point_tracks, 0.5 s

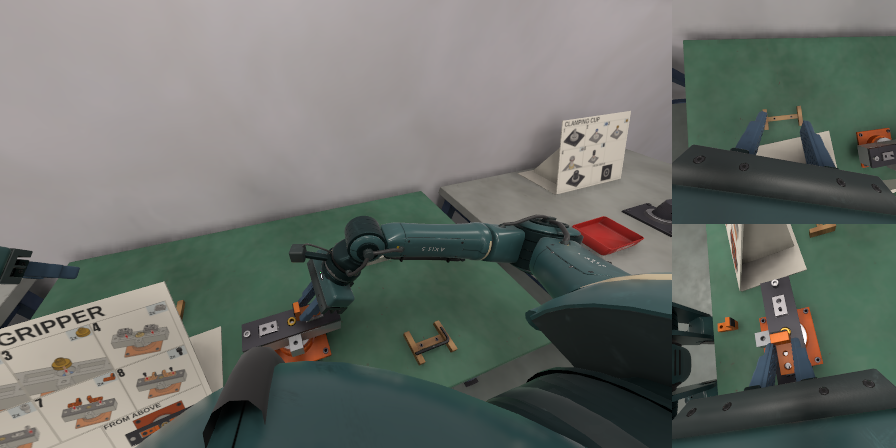R -64 175 463, -54 72 44, -31 -65 69, 21. L -488 83 384, 1 30 95, 100 0 -1, 48. Base. Head -17 43. Camera 1426, 0 -73 -68
0: (335.0, 271.2, 0.411)
1: (306.1, 317.1, 0.449)
2: (301.9, 298.8, 0.478)
10: (-71.1, 261.9, 0.270)
11: (70.0, 271.4, 0.384)
12: (31.0, 271.5, 0.384)
base: (0.000, 0.000, 0.000)
head: (-0.299, 0.749)

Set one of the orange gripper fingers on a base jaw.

0: (336.6, 268.9, 0.415)
1: (307.4, 310.1, 0.461)
2: (305.3, 301.4, 0.475)
10: (-71.1, 261.9, 0.270)
11: (70.0, 271.4, 0.384)
12: (31.0, 271.4, 0.384)
